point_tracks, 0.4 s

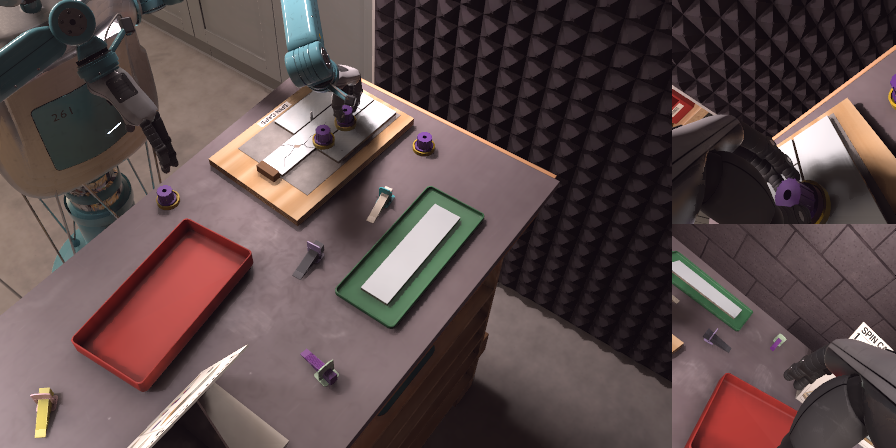R -309 -133 1236, 3 62 79, 69 56 -47, 96, tips 15 -12 123, 21 106 124, 4 106 125. L 20 -232 1531, 3 61 79, -48 70 -53, 21, tips 15 -28 124, 24 -64 125, 6 -65 125. Base. Camera 1130, -3 -62 -79
0: (130.5, 87.9, 1.141)
1: (129.0, 125.4, 1.263)
2: (169.0, 161.1, 1.209)
3: (0.015, -0.012, 0.123)
4: (0.021, 0.106, 0.124)
5: (0.004, 0.106, 0.125)
10: (343.5, 64.3, 1.436)
11: (339.9, 116.3, 1.520)
12: (349.3, 103.8, 1.542)
13: (0.015, -0.028, 0.124)
14: (0.024, -0.064, 0.125)
15: (0.006, -0.065, 0.125)
base: (0.000, 0.000, 0.000)

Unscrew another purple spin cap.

0: (130.2, 87.4, 1.141)
1: (128.8, 125.0, 1.263)
2: (168.8, 160.6, 1.209)
10: (343.2, 63.4, 1.436)
11: (345.7, 113.5, 1.523)
12: (342.8, 105.0, 1.538)
13: (0.016, -0.048, 0.118)
14: (0.022, -0.055, 0.123)
15: (0.006, -0.056, 0.122)
